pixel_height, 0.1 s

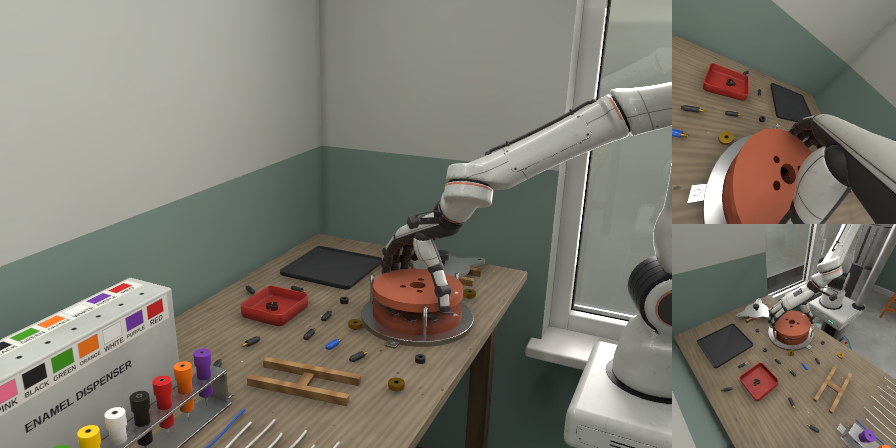R 161 577 1235, 0 100 0, -47 1 89, 136, tips 22 -35 165, 30 168 164, 6 168 167, -17 164 164, -40 158 139. Base. Camera 648, 0 33 95, 100 1 0

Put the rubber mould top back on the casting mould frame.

R414289069t496517506i499477508m500481504r501493503l500501500 B500500500
